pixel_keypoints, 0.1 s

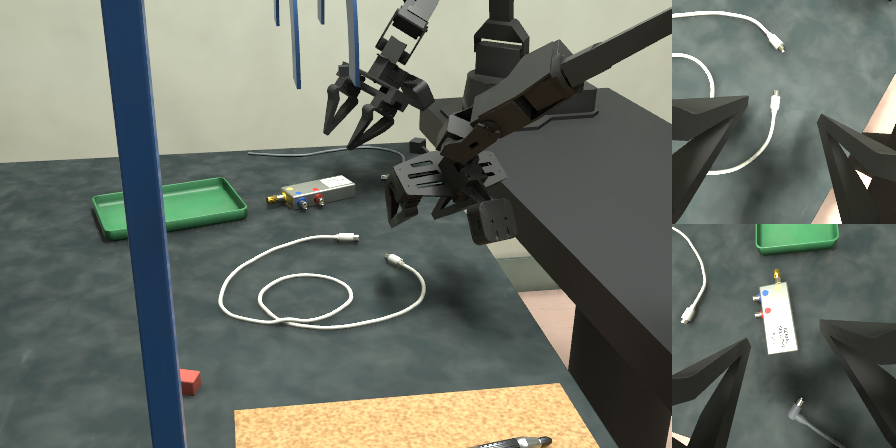R 10 -137 1374, -51 85 11, -53 -41 74, 66. L 104 -8 1132, -33 55 77, 86 -16 48, 66. Camera 541, -1 -91 -42

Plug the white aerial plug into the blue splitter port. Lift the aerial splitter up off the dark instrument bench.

R545270500520384500491356500 L619408502595487495561496508
